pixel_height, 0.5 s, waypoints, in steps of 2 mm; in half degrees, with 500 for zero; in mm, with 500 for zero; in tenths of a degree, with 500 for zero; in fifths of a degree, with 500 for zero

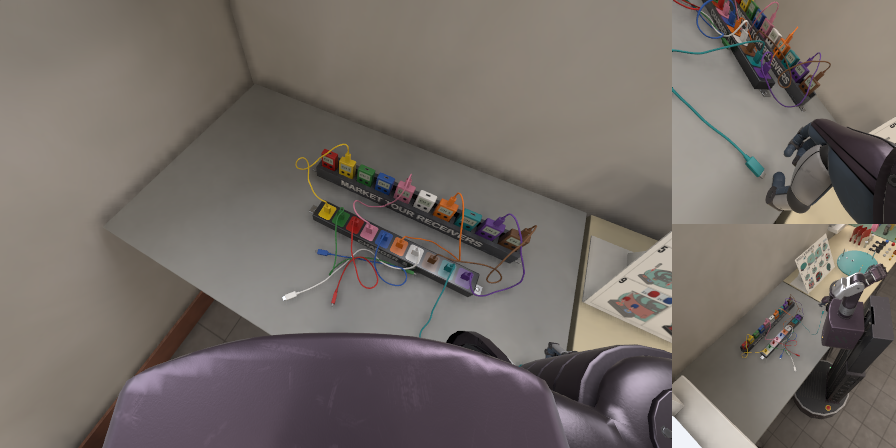R 409 587 -16, 1 100 3, 7 -3 100, 13, tips 14 21 90, 14 58 92, 6 37 62, -8 34 56, -18 33 50. Base. Head 0 63. Camera 1429, 0 89 46, 100 0 0

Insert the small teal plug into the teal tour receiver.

R545370419500498501501t500500500i500500500m500500500r500500499l501500499 B500500500 E501500
